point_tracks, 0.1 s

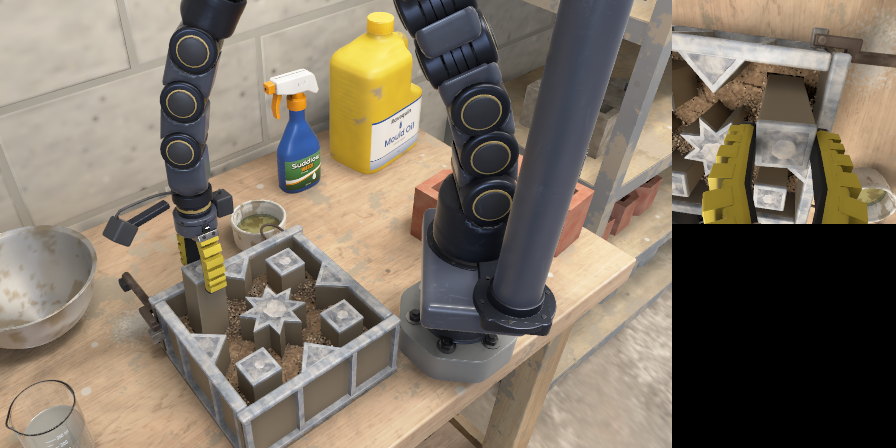R -165 54 780, -1 83 56, -63 -44 64, 37. Camera 703, 0 -76 -65
0: (189.8, 183.5, 0.713)
1: (213.3, 278.5, 0.762)
2: (190.4, 255.9, 0.799)

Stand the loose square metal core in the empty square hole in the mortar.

0: (184.1, 200.1, 0.698)
1: (203.8, 281.8, 0.769)
2: (194.7, 271.7, 0.783)
